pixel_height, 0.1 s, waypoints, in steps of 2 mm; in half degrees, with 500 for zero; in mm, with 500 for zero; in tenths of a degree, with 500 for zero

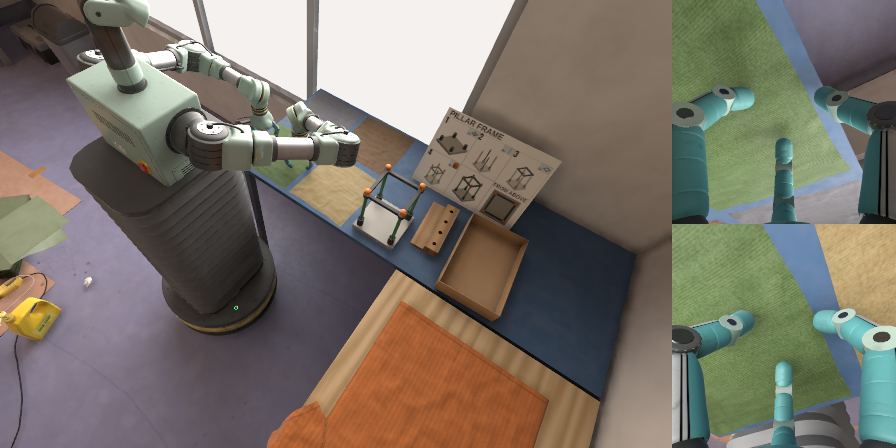R -70 1055 948, 0 100 0, -10 0 -99, 59, tips 0 -38 146, 33 19 147, -32 19 147. L -226 1053 1059, 0 100 0, -81 0 59, 60, tips 0 38 147, 32 -19 146, -33 -19 146. Base. Camera 1875, 6 85 53, 100 -7 0

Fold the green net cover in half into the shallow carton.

R299162408500501500501t500500500i500500500m500500500 L263140408500500500501t500500501i501500500m499500500 B500500500
